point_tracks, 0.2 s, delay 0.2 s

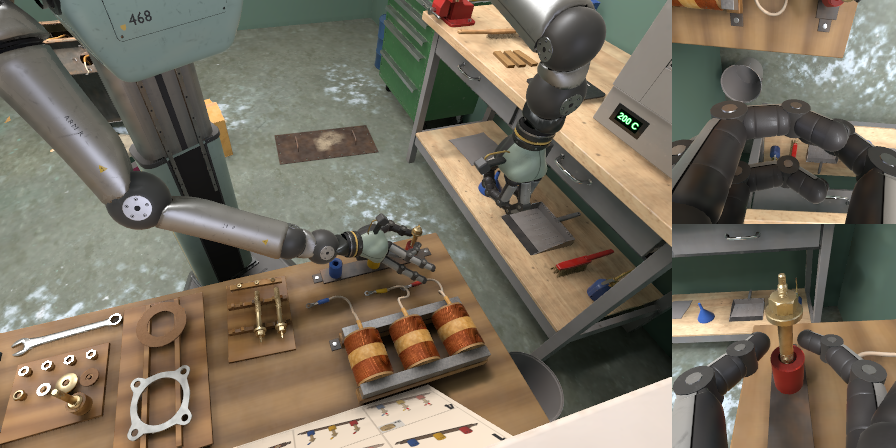R 184 37 871, 92 -5 38, 30 72 -62, 22, tips 0 -21 145, 23 102 129, 0 19 146, -23 102 129. L 318 -46 708, -2 64 77, -30 -74 60, 18, tips 0 19 129, 23 22 97, 0 -17 131, -23 22 98. Base. Camera 762, 3 -64 -77
0: (366.6, 241.9, 0.826)
1: (406.9, 232.0, 0.884)
2: (414.3, 244.9, 0.858)
3: (0.000, -0.021, 0.145)
4: (0.023, 0.102, 0.129)
5: (0.000, 0.019, 0.146)
6: (-0.023, 0.102, 0.129)
10: (521.9, 151.8, 0.615)
11: (490.7, 193.3, 0.719)
12: (501.5, 206.7, 0.696)
13: (0.000, 0.019, 0.129)
14: (0.023, 0.022, 0.097)
15: (0.000, -0.017, 0.131)
16: (-0.023, 0.022, 0.098)
base: (0.000, 0.000, 0.000)

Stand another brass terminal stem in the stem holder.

0: (351.3, 237.7, 0.802)
1: (393.3, 231.4, 0.864)
2: (400.9, 242.7, 0.834)
4: (0.023, 0.103, 0.129)
6: (-0.023, 0.103, 0.129)
10: (521.9, 151.9, 0.615)
11: (490.7, 193.4, 0.719)
12: (501.5, 206.7, 0.696)
13: (0.000, 0.018, 0.128)
14: (0.023, 0.022, 0.098)
